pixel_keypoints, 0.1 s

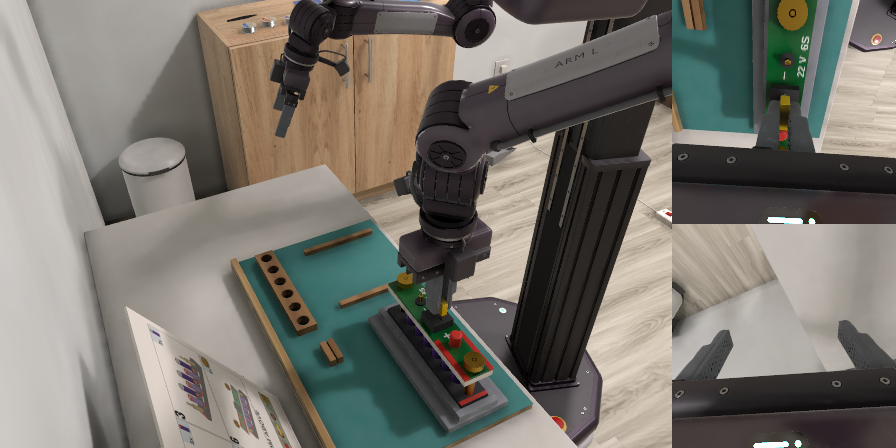R -116 -222 1213, -34 77 54, 11 60 -79, 110. L 141 105 796, 3 79 61, 90 -29 32, 8. Base. Camera 717, -3 -79 -61

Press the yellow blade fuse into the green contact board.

R461261500 L609516505607614503595621506 B500500500
